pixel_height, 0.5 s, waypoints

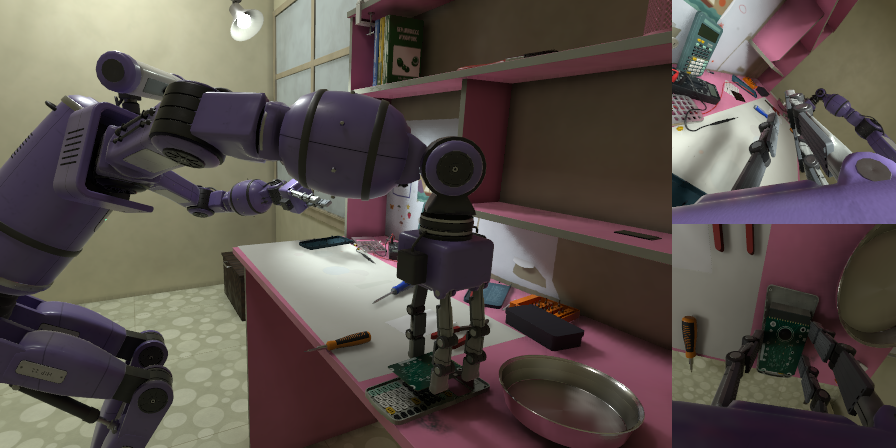R 136 279 481, 0 100 0, 50 0 -87, 59. L -33 173 1137, 60 -5 -80, -42 -87 -27, 17. Camera 328, 0 21 98, 100 -2 0

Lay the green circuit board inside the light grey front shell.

R430359046499500500496 L322198154
